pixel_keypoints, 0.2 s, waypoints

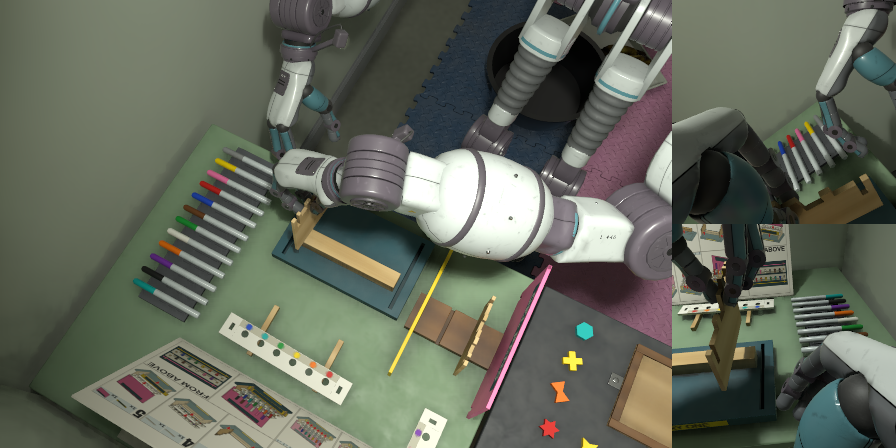R -33 -145 1207, 45 60 66, -73 67 -12, 50, tips 22 23 153, 30 93 155, 6 93 154. L -45 -36 1065, -1 44 90, 88 44 -20, 1, tips 21 -45 153, 30 -66 155, 6 -68 154. Camera 1147, -1 -37 -93

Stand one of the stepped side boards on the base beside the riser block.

R450314500496364500467403500t500500500 L456409519462468517454462516t502489497i499509497m500504498
